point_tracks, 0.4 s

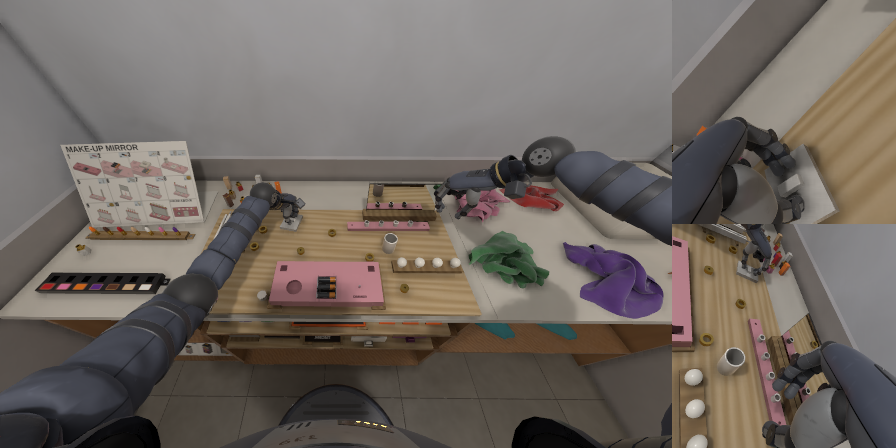R 306 -37 602, 0 67 74, -77 -48 43, 31, tips 16 23 125, 24 70 126, 6 70 125, -10 40 66, -21 39 60. L -168 -23 847, -1 67 74, -24 72 -65, 28, tips 15 -25 124, 24 -68 125, 6 -68 125, -10 -40 66, -21 -39 60. Base. Head 0 48. Camera 1455, 0 -67 -74
0: (468.8, 171.9, 0.513)
1: (458.5, 213.6, 0.591)
2: (439.8, 205.0, 0.613)
3: (0.016, 0.023, 0.125)
4: (0.024, 0.070, 0.126)
5: (0.006, 0.070, 0.125)
6: (-0.010, 0.040, 0.066)
7: (-0.021, 0.039, 0.060)
10: (285.5, 192.3, 0.758)
11: (288.2, 221.4, 0.831)
12: (292.8, 212.5, 0.863)
13: (0.015, -0.025, 0.124)
14: (0.024, -0.068, 0.125)
15: (0.006, -0.068, 0.125)
16: (-0.010, -0.040, 0.066)
17: (-0.021, -0.039, 0.060)
base: (0.000, 0.000, 0.000)
head: (0.001, 0.837)

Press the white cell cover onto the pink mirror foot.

0: (468.7, 171.9, 0.513)
1: (464.0, 216.2, 0.585)
2: (434.7, 202.7, 0.620)
3: (0.015, 0.009, 0.125)
4: (0.024, 0.084, 0.126)
5: (0.006, 0.084, 0.125)
6: (-0.010, 0.040, 0.065)
7: (-0.021, 0.039, 0.059)
10: (285.5, 192.4, 0.758)
11: (288.9, 219.9, 0.837)
12: (292.0, 213.9, 0.858)
13: (0.015, -0.034, 0.125)
14: (0.024, -0.062, 0.125)
15: (0.006, -0.059, 0.125)
